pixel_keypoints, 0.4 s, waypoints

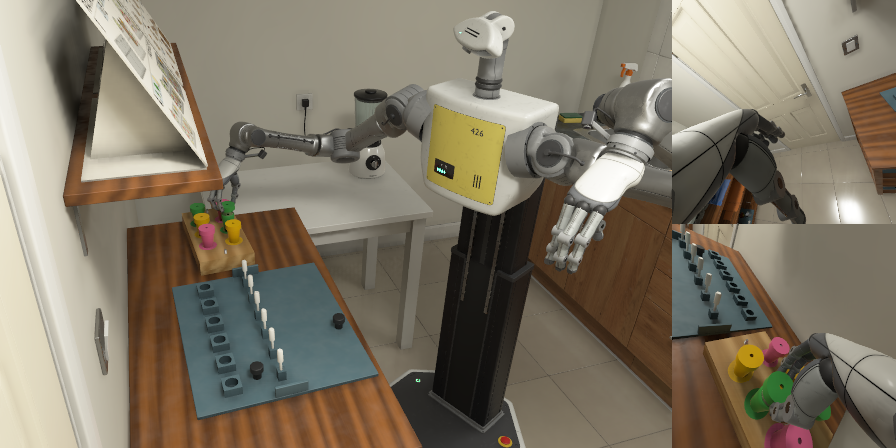R -354 -64 1912, -2 87 50, -62 38 -69, 41, tips 14 22 134, 26 80 135, 7 79 135, -11 47 60. L 374 32 922, -2 87 50, 73 -33 60, 104, tips 9 10 133, 25 -112 135, 7 -113 135, -11 -113 131. Base. Camera 1901, 2 -87 -49

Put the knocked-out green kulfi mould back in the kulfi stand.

R389436513397483509387490514t499529492i498486497m500487496r500499500 L756426499756510499718551499 B500500500
